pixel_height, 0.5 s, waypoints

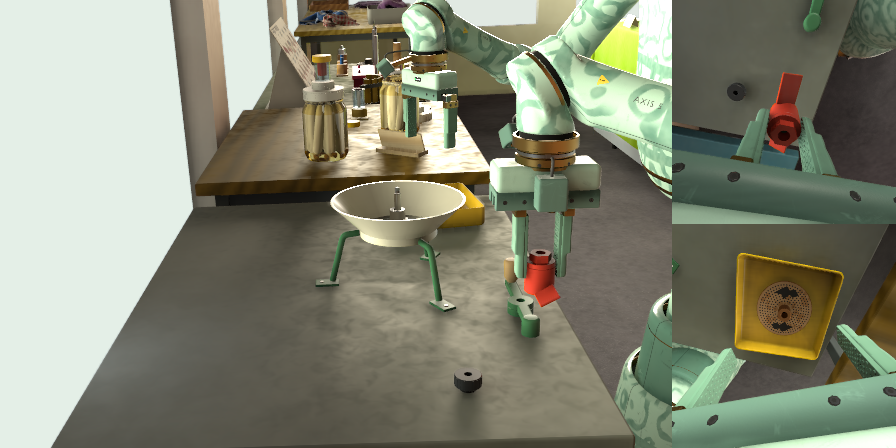R 156 340 1467, 0 100 0, -49 0 87, 110. L 214 353 852, -1 100 0, 100 1 -1, 32. Base. Camera 494, -2 32 95, 100 5 0

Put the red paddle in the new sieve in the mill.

R429135154 L493192204500500499468 B500500500
